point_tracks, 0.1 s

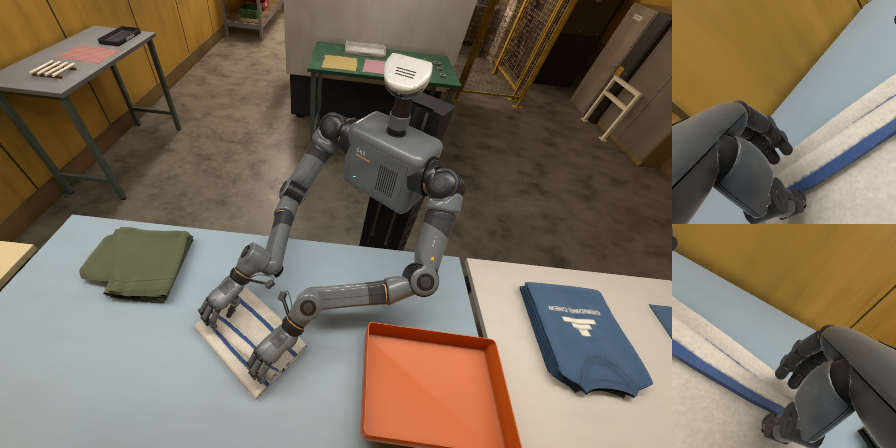R -356 293 943, -30 81 51, -58 26 -77, 40, tips 17 18 124, 26 75 125, 6 75 125, -15 75 121. L -207 398 864, -30 81 51, 58 -27 77, 40, tips 17 -19 124, 26 -75 124, 6 -75 125, -15 -75 121. Base. Camera 959, 8 -67 -74
0: (224.8, 290.7, 0.882)
1: (228.5, 312.8, 0.966)
2: (211.6, 322.5, 0.920)
3: (0.017, 0.018, 0.124)
4: (0.026, 0.075, 0.125)
5: (0.006, 0.075, 0.125)
6: (-0.015, 0.075, 0.121)
10: (270.1, 337.0, 0.803)
11: (270.0, 356.7, 0.887)
12: (253.9, 369.8, 0.841)
13: (0.017, -0.019, 0.124)
14: (0.026, -0.075, 0.124)
15: (0.006, -0.075, 0.125)
16: (-0.015, -0.075, 0.121)
base: (0.000, 0.000, 0.000)

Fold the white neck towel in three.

0: (222.2, 293.0, 0.877)
1: (225.9, 315.1, 0.961)
2: (209.0, 324.9, 0.915)
3: (0.017, 0.019, 0.124)
10: (267.3, 339.5, 0.798)
11: (267.4, 359.1, 0.882)
12: (251.1, 372.4, 0.836)
14: (0.026, -0.076, 0.124)
